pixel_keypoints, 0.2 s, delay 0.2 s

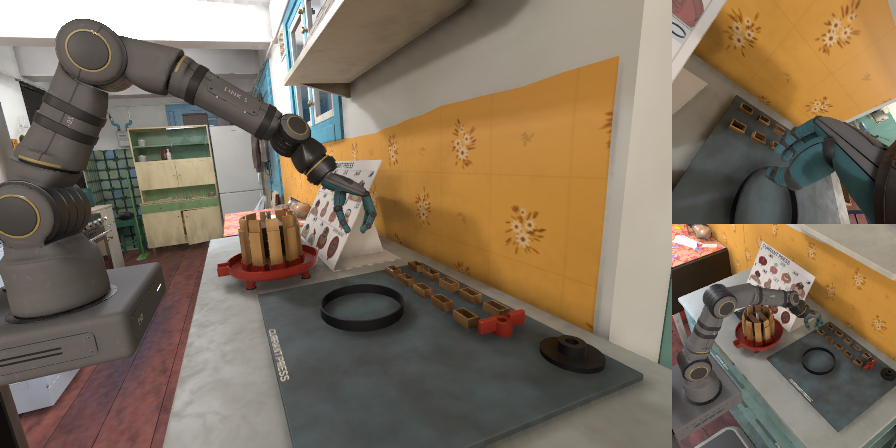R 38 6 646, 10 98 17, 99 -9 -7, 18, tips 12 24 104, 18 54 105, 4 54 105. Base. Camera 282, -8 -98 -20

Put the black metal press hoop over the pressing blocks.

R552463419545561412564555443t500500500i500500500m500500500 B500500500
